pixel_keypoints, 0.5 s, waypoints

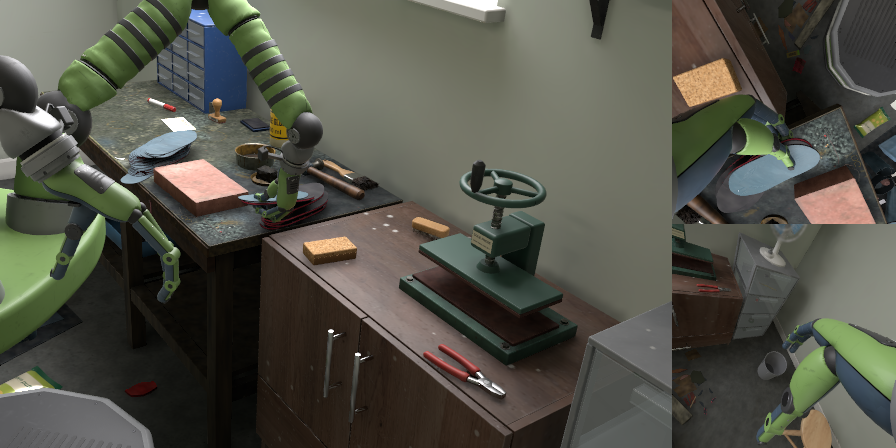R -272 67 936, -7 90 44, 98 14 -13, 118, tips 15 -28 141, 23 110 144, 6 110 144. L -179 -55 1810, -59 16 79, -29 -96 -2, 6, tips 13 -30 146, 26 -49 143, 7 -53 144. Camera 849, 7 -90 -44

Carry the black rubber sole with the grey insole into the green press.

R270446500223569500330594500 L448473440447473457446485456t507468495i494517491m498513493
